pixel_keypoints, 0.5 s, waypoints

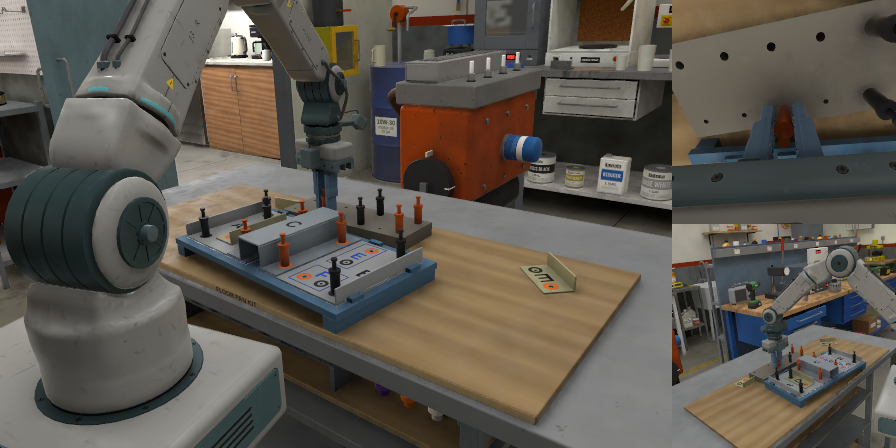R -18 -39 1067, 4 94 34, 69 22 -69, 16. Camera 1254, -5 -94 -35

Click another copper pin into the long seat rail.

R485364495485457490492460501
